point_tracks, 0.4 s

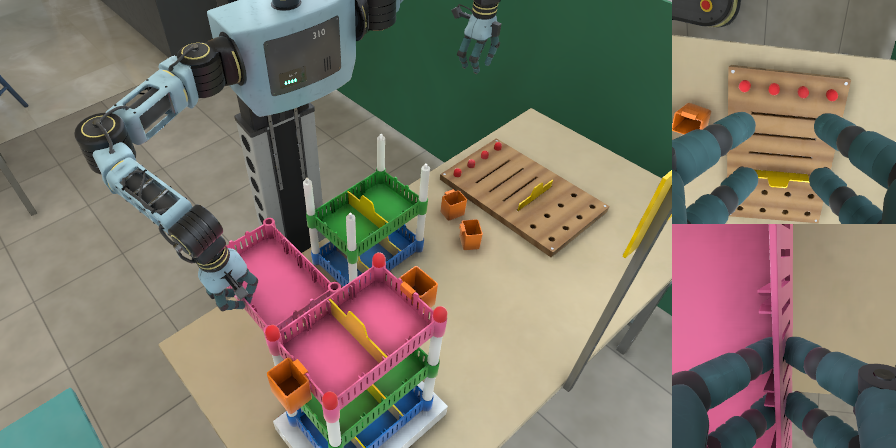R -191 141 1102, 18 59 79, -76 59 -26, 0, tips 19 -6 130, 19 6 130, -19 6 130, -19 -6 130. L 371 -427 1479, 5 67 74, 71 -54 44, 32, tips 18 24 131, 19 -24 131, -19 -24 131, -19 24 131. Base. Camera 1144, -5 -68 -74
0: (216.2, 262.3, 1.007)
1: (241.7, 291.6, 1.104)
2: (233.5, 297.9, 1.099)
3: (0.019, -0.006, 0.130)
4: (0.019, 0.006, 0.130)
5: (-0.019, 0.006, 0.130)
6: (-0.019, -0.006, 0.130)
10: (482.3, 18.1, 1.391)
11: (481.6, 56.9, 1.491)
12: (469.7, 65.1, 1.468)
13: (0.018, 0.024, 0.131)
14: (0.019, -0.024, 0.131)
15: (-0.019, -0.024, 0.131)
16: (-0.019, 0.024, 0.131)
base: (0.000, 0.000, 0.000)

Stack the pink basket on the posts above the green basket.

0: (229.2, 205.2, 0.938)
1: (253.3, 239.1, 1.039)
2: (245.9, 246.8, 1.032)
3: (0.019, 0.025, 0.106)
4: (0.019, -0.036, 0.089)
5: (-0.019, -0.037, 0.089)
6: (-0.019, 0.036, 0.089)
10: (482.2, 18.1, 1.391)
11: (481.6, 56.9, 1.491)
12: (469.6, 65.1, 1.468)
14: (0.019, -0.025, 0.131)
16: (-0.019, 0.023, 0.130)
